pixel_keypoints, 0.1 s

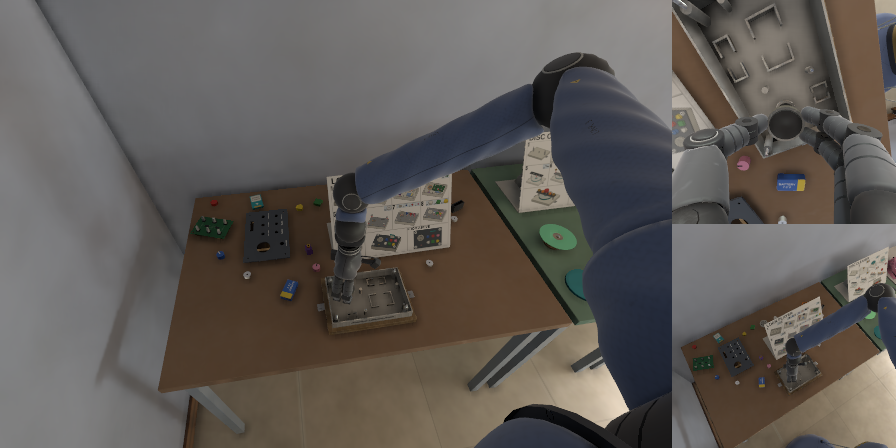R 33 187 973, -1 68 73, -30 69 -65, 41, tips 0 -32 176, 15 31 178, -15 32 178. Base. Camera 923, 0 -67 -74

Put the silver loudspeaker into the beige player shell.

R511557504512583498508602508t500513496i500488497m500487497 B500500500
